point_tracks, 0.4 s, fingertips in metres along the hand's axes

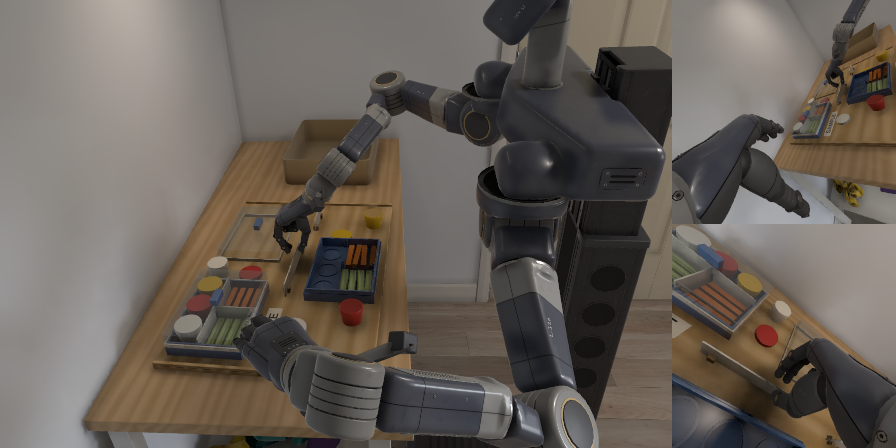R -101 55 1300, 6 85 52, -99 -3 16, 15, tips 15 31 124, 24 62 125, 6 62 125, -10 40 66, -21 39 59. L -69 196 718, -16 60 78, 51 73 -46, 96, tips 15 12 123, 21 -106 124, 4 -106 125, -13 -107 122, -28 -104 102. Base. Camera 788, -6 -85 -52
0: (288.3, 202.9, 1.238)
1: (300.6, 246.0, 1.298)
2: (286.4, 245.5, 1.303)
3 thumb: (0.015, 0.031, 0.124)
4 index: (0.024, 0.062, 0.125)
5 middle: (0.006, 0.062, 0.125)
6 ring: (-0.010, 0.040, 0.066)
7 little: (-0.021, 0.039, 0.059)
10: (292.6, 328.9, 0.624)
11: (304.8, 407.1, 0.691)
12: (265.0, 333.3, 0.745)
13 thumb: (0.015, 0.012, 0.123)
14 index: (0.021, -0.106, 0.124)
15 middle: (0.004, -0.106, 0.125)
16 ring: (-0.013, -0.107, 0.122)
17 little: (-0.028, -0.104, 0.102)
base: (0.000, 0.000, 0.000)

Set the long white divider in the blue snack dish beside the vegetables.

0: (290.0, 208.7, 1.247)
1: (299.4, 251.0, 1.308)
2: (290.1, 250.6, 1.312)
3 thumb: (0.015, 0.036, 0.124)
4 index: (0.024, 0.054, 0.125)
5 middle: (0.006, 0.054, 0.125)
6 ring: (-0.009, 0.040, 0.066)
10: (292.5, 328.7, 0.624)
11: (304.7, 407.0, 0.691)
12: (264.9, 333.3, 0.745)
